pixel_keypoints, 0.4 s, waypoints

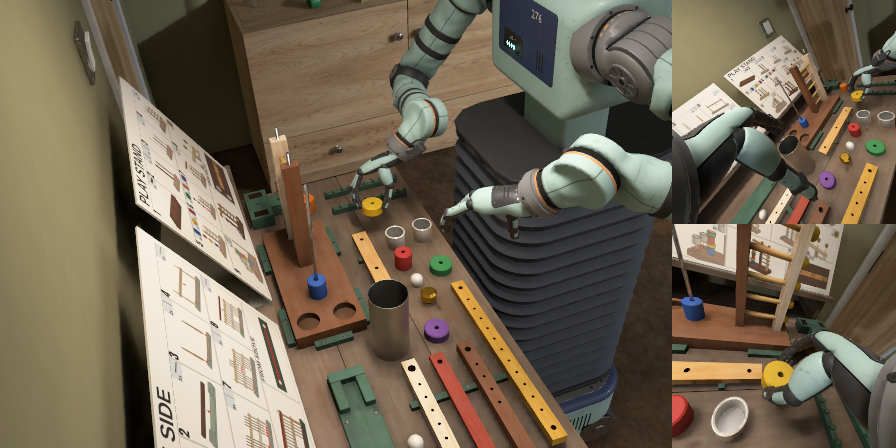R 73 -41 1290, -3 97 24, -97 -8 24, 37, tips 13 14 104, 18 63 105, 3 64 105. L 213 6 931, -3 55 84, 98 17 -8, 81, tips 13 10 103, 18 -89 104, 3 -90 105. Base. Camera 882, -9 -76 -64

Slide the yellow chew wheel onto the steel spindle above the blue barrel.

R522353426529449428508445427t501511498i500494499m501495499 L662431500 B500500500
